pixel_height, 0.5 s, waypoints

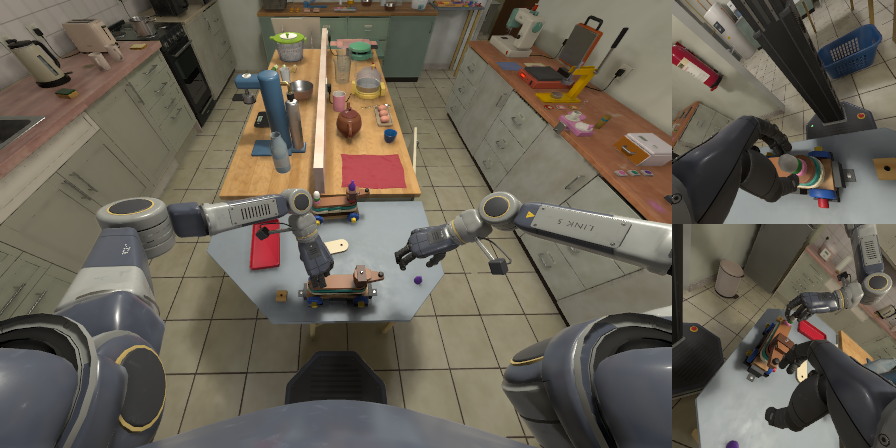R 217 556 262, -1 100 0, -100 -1 -1, 57, tips 15 11 125, 24 82 125, 7 83 125, -10 40 66, -22 39 59. L -65 630 260, 0 100 0, -44 0 90, 33, tips 15 -23 125, 24 -70 126, 6 -71 126, -10 -40 66, -22 -39 60. Base. Head 0 54. Camera 788, 0 82 58, 100 0 0

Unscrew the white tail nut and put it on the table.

R415263232500500500501t500500500i500500500m500499500r500500500l500500500 L313275159500626501499t500500500i500501500m500500500r500500500l500500500 B500500500 E500500
